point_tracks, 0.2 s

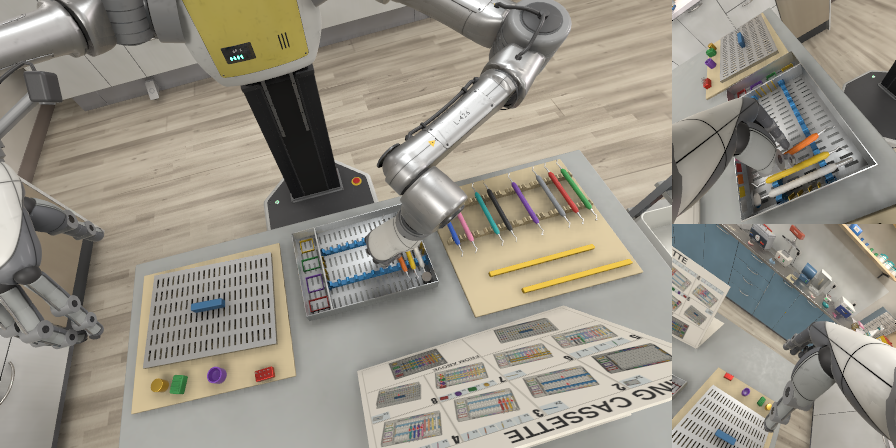R -278 61 390, 14 48 87, 21 84 -50, 104, tips 9 -10 133, 25 112 135, 7 113 135, -11 113 131. L 126 49 741, 36 26 89, 88 -42 -23, 3, tips 16 -36 135, 17 -64 136, 7 -47 80, -11 -44 71. Base. Camera 721, -15 -48 -87
0: (-19.1, 227.0, 0.286)
1: (97.9, 230.1, 0.421)
2: (81.7, 330.7, 0.359)
3: (0.009, -0.010, 0.133)
4: (0.025, 0.112, 0.135)
5: (0.007, 0.113, 0.135)
6: (-0.011, 0.113, 0.131)
10: (379.5, 232.7, 0.634)
11: (398.1, 243.6, 0.738)
12: (388.3, 248.0, 0.744)
13: (0.016, -0.036, 0.135)
14: (0.017, -0.064, 0.136)
15: (0.007, -0.047, 0.080)
16: (-0.011, -0.044, 0.071)
base: (0.000, 0.000, 0.000)

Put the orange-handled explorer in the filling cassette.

0: (-19.1, 227.3, 0.286)
1: (97.9, 230.3, 0.421)
2: (81.7, 330.9, 0.359)
10: (369.6, 236.9, 0.640)
11: (396.8, 244.1, 0.738)
12: (387.3, 248.7, 0.746)
14: (0.017, -0.065, 0.136)
15: (0.007, -0.047, 0.081)
16: (-0.011, -0.043, 0.072)
